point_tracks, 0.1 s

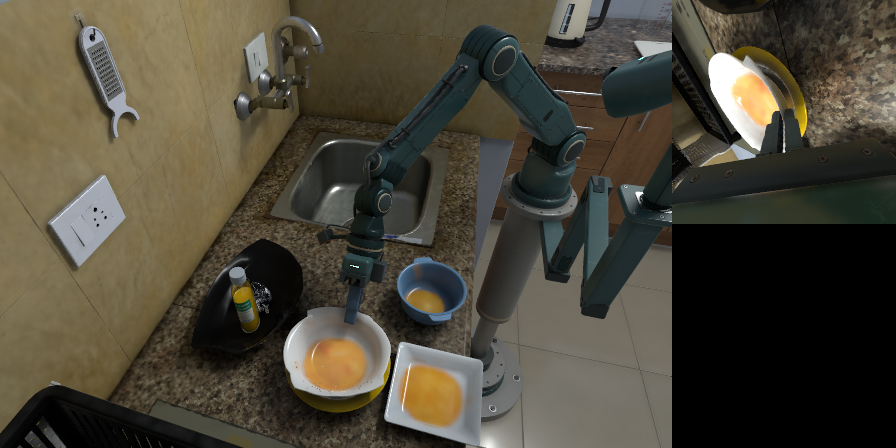R 29 171 790, -17 98 14, 28 -9 96, 5. Camera 1589, -2 -73 -68
0: (362.2, 252.6, 0.773)
1: (348.9, 316.9, 0.778)
2: (352.1, 313.0, 0.802)

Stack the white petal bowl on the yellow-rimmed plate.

0: (362.1, 256.7, 0.781)
1: (349.2, 320.0, 0.788)
2: (351.8, 316.8, 0.807)
